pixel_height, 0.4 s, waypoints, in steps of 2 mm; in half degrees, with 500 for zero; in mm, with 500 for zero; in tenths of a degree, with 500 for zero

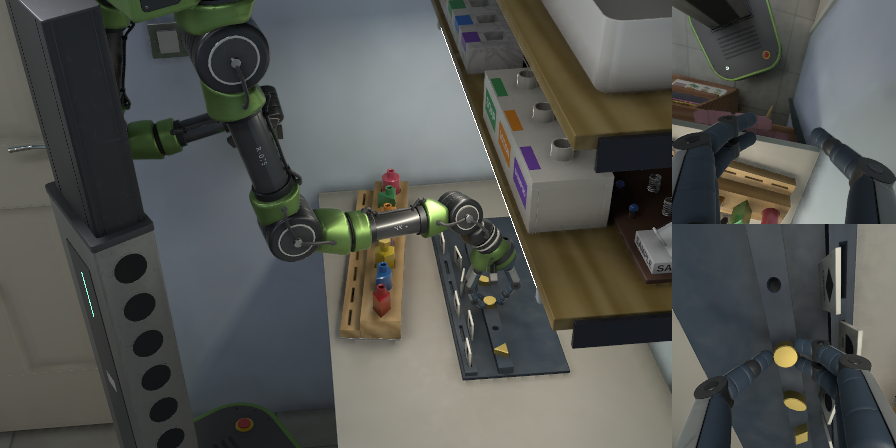R 255 1266 1460, 0 100 1, -100 0 3, 22, tips 0 -20 145, 12 19 147, -12 19 147. L -220 1169 1812, 0 100 0, -19 -1 98, 60, tips 0 39 145, 12 -38 146, -12 -38 146. Base. Camera 2108, -3 59 81, 100 5 0

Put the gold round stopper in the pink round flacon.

R490298421500500500482t500512496i500491497m500491497 L268176470500500500501t500501500i500500500m500500500 B500500500
